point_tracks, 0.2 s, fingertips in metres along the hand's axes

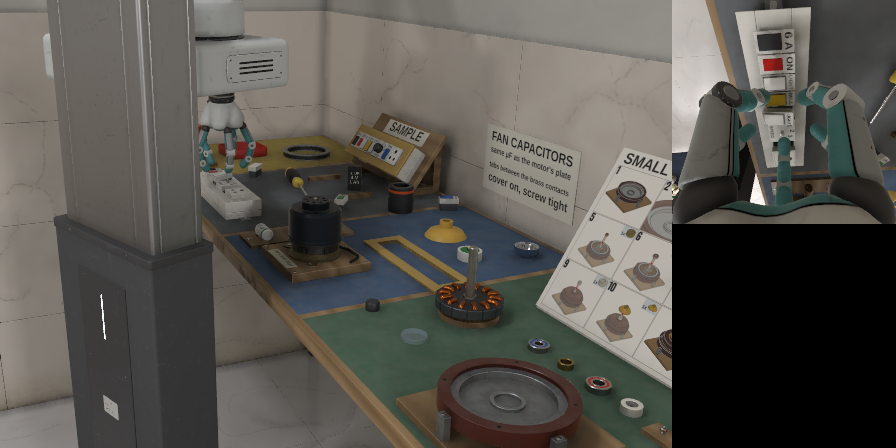R -266 -147 1812, -2 92 39, 85 22 -48, 66, tips 0 -39 147, 37 -12 147, 26 36 146, -23 32 147, -45 -14 147. Base. Camera 544, 2 -95 -32
0: (221.3, 111.9, 1.766)
1: (209.1, 158.0, 1.833)
2: (237.1, 164.7, 1.791)
3 thumb: (0.000, -0.039, 0.147)
4 index: (0.037, -0.012, 0.147)
5 middle: (0.026, 0.036, 0.146)
6 ring: (-0.023, 0.032, 0.147)
7 little: (-0.045, -0.014, 0.147)
base: (0.000, 0.000, 0.000)

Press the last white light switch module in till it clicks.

0: (220.7, 108.9, 1.768)
1: (207.7, 150.3, 1.855)
2: (237.9, 162.9, 1.796)
3 thumb: (0.000, -0.050, 0.147)
4 index: (0.048, -0.016, 0.147)
5 middle: (0.034, 0.046, 0.146)
6 ring: (-0.030, 0.041, 0.147)
7 little: (-0.057, -0.018, 0.147)
